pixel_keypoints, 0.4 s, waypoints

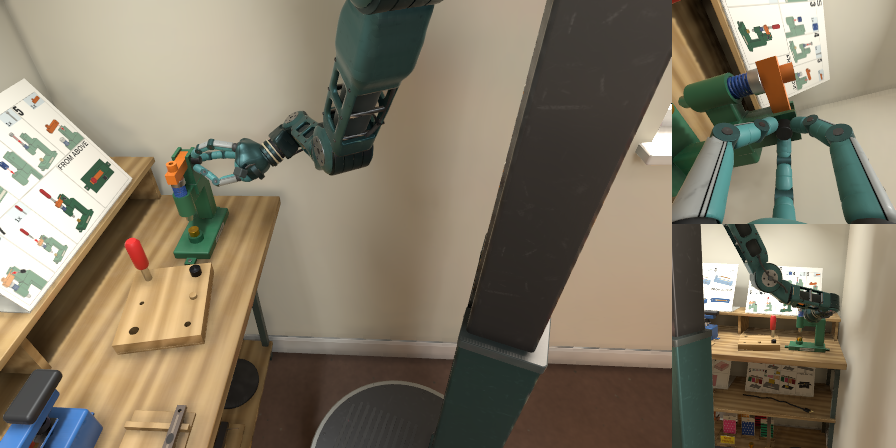R -313 -147 978, -100 -1 8, 1 -100 8, 17, tips 0 -17 152, 15 9 152, -14 8 152. Base. Camera 1543, -4 -76 -65

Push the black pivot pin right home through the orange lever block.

R414403500363417500364390500t500497499i503502500m497502499 B500500500
